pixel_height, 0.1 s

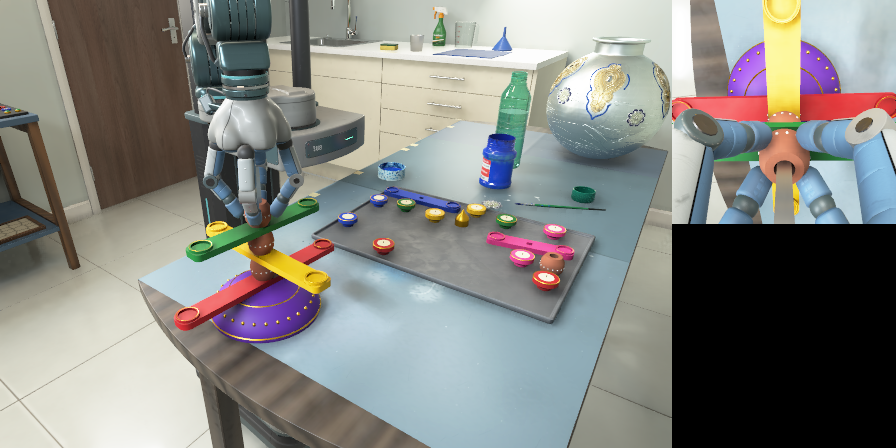R -118 277 615, 0 100 0, 100 0 2, 34, tips 0 -26 157, 26 0 157, 0 27 157, -26 0 157. Base. Camera 458, 0 45 89, 100 1 0

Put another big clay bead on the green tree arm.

R256206181500500500502t500498500i502500500m500502500r498500500
